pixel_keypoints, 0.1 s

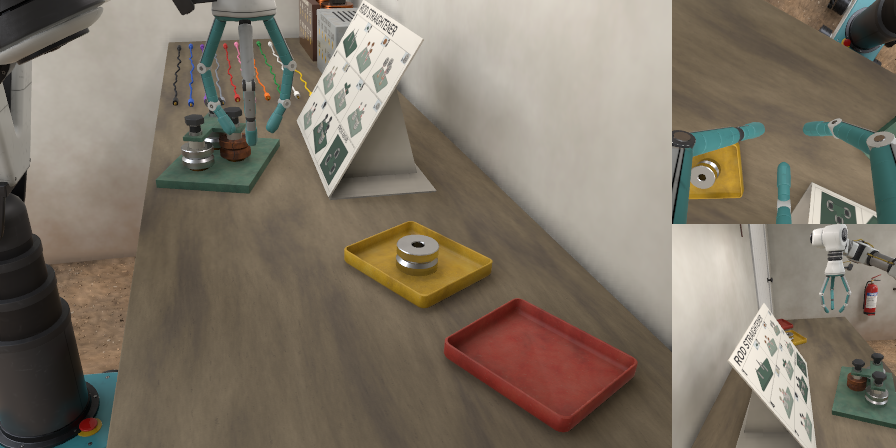R -114 -128 854, -1 89 46, -14 -46 88, 49, tips 0 -31 200, 27 15 200, -27 15 200. Base. Camera 465, 0 -89 -46

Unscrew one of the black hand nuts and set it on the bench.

R409220500415368503414345497t500507499i494497498m506497498
